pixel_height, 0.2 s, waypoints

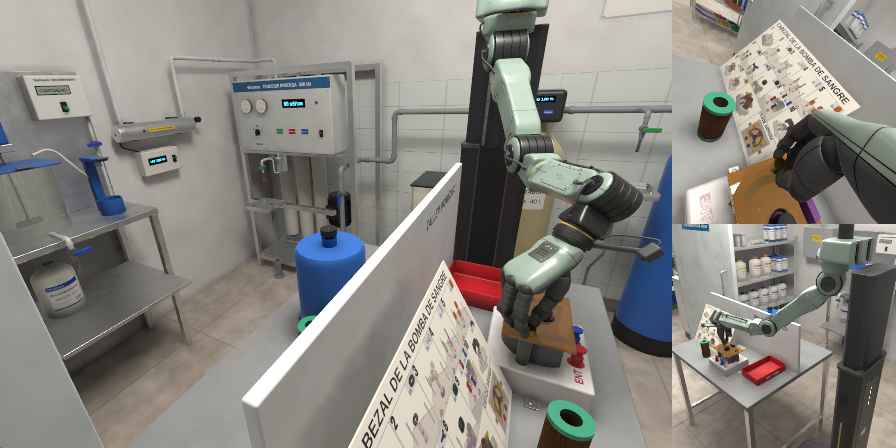R 341 428 500, -1 100 0, -98 -1 -19, 9, tips 14 42 147, 33 74 150, 8 67 148, -13 52 68. Base. Camera 576, -2 38 92, 100 5 0

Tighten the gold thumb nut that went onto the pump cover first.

R529324148500500499491t505519493i497489496m499492496r500500500 B500500500
